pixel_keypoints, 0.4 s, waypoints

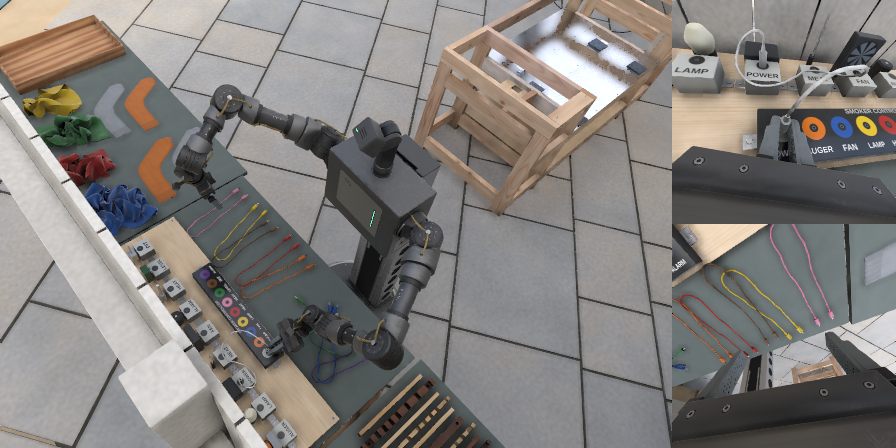R -464 -111 1837, 21 40 89, -49 -75 45, 110. L -234 444 1707, -79 58 19, -45 -76 46, 13. Base. Camera 1745, 9 -56 -83

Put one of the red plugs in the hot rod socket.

R363433500 L459658500430677502436694498
